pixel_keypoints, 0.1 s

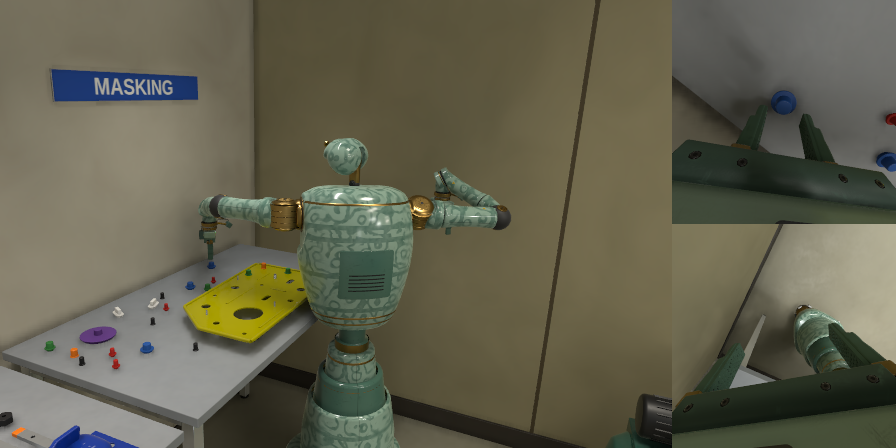R 434 17 2133, -3 97 25, 37 24 -90, 110. L -552 137 2254, -2 97 26, 20 26 -95, 43. Base. Camera 794, 3 -97 -26

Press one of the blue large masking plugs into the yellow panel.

R604463500594499500611510500 L374512502 B500500500
